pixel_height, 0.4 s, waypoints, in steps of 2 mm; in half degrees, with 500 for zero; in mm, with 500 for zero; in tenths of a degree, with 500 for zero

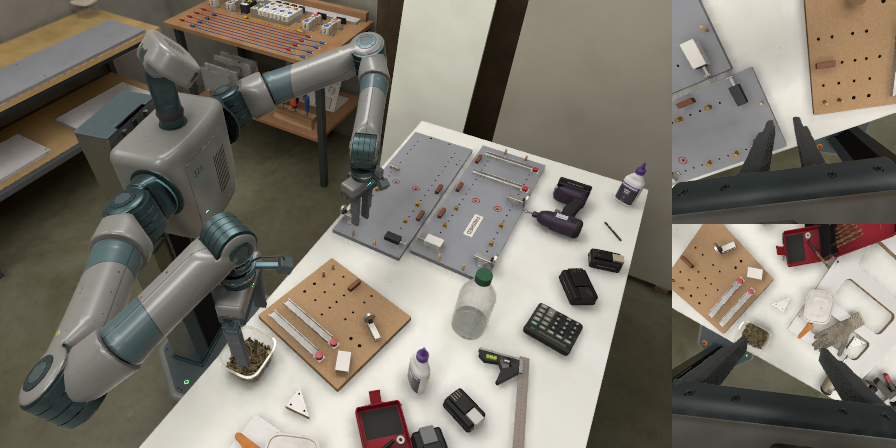R -179 807 508, 0 100 -1, -13 -1 -99, 122. L 54 1002 1014, -2 100 3, -70 0 -71, 32. Base. Camera 1971, -1 71 70, 100 2 0

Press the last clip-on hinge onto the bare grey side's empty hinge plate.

R251329582500500500500 L368259485498523499500 B500500500
